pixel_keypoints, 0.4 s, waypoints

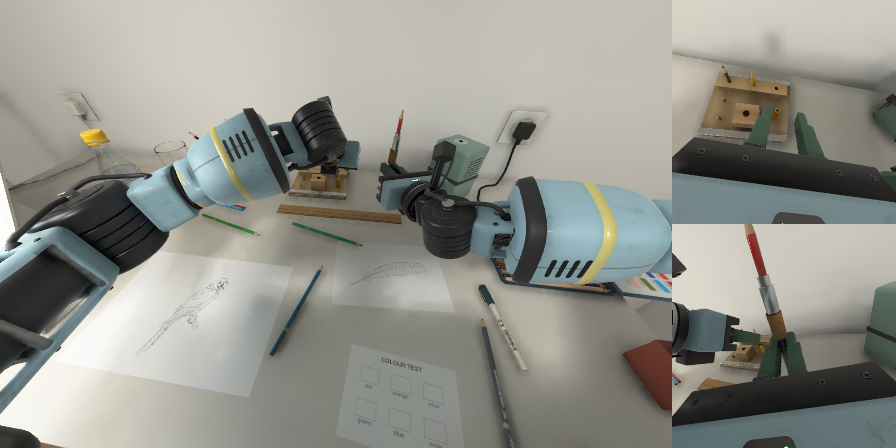R 114 -120 484, -22 -60 77, 97 -14 17, 10. L 7 -147 558, 16 -2 99, 98 14 -15, 32. Base. Camera 368, 0 -73 -68

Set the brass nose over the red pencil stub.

R579457500547417501556415498 L495403552510420546490418540 B500500500
